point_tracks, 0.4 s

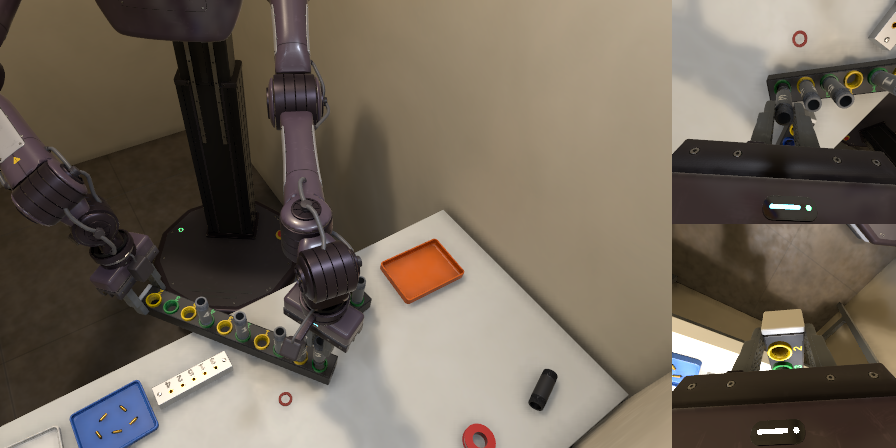R -352 138 883, 16 69 70, 34 -71 62, 45. L -25 192 752, -7 64 77, -84 -45 30, 20. Camera 820, 7 -64 -77
0: (117.9, 254.9, 0.798)
1: (138.5, 309.8, 0.863)
2: (158.7, 282.2, 0.903)
10: (323.0, 305.0, 0.660)
11: (309.4, 335.7, 0.758)
12: (329.8, 348.8, 0.746)

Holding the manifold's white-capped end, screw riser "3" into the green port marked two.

0: (117.6, 255.0, 0.798)
1: (140.0, 307.6, 0.866)
2: (157.1, 284.2, 0.899)
10: (323.7, 306.9, 0.663)
11: (315.0, 340.5, 0.758)
12: (325.4, 347.1, 0.752)
